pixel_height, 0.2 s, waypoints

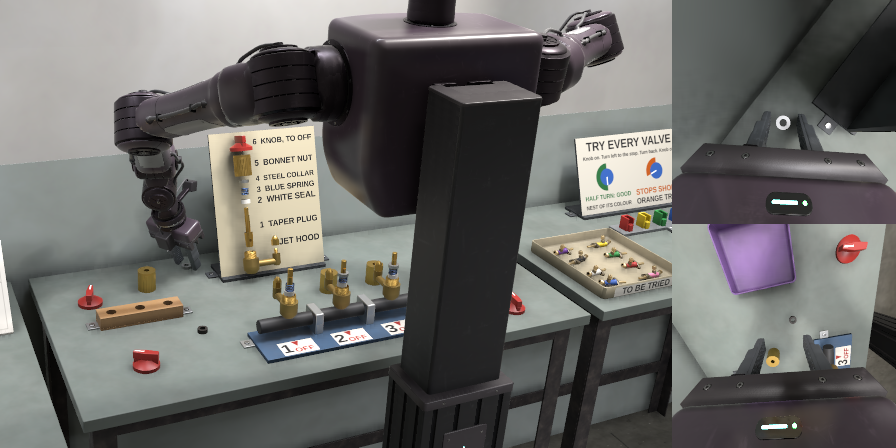R 254 740 1771, 0 100 0, 34 0 -94, 54. L -267 880 1791, 21 91 35, 86 0 -51, 37. Base. Camera 896, 2 40 92, 100 -6 0

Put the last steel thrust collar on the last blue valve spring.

R434218156 L186260016500500500479 B500500500
